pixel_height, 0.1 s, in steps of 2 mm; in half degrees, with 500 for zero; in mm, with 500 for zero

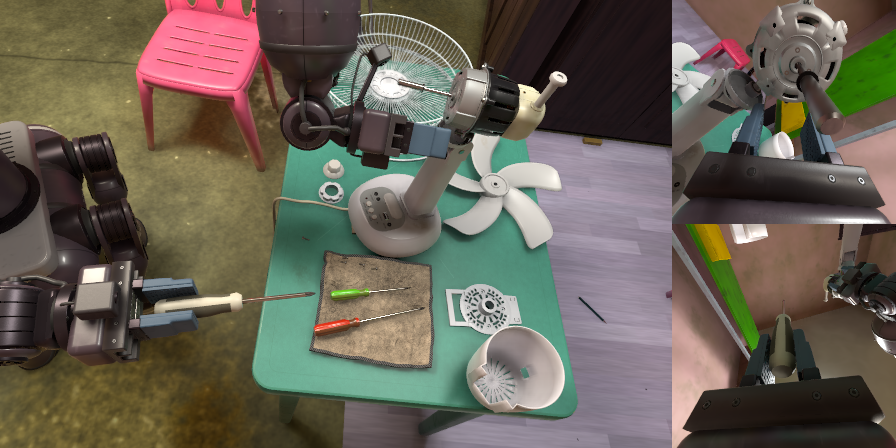R -118 467 165, 99 0 15, -15 1 99, 25. L 179 438 400, 99 2 -12, -7 -70 -71, 47. Camera 1447, 9 86 51, 99 -10 0

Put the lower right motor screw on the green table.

R184305490500500500475 L440142504500500500469
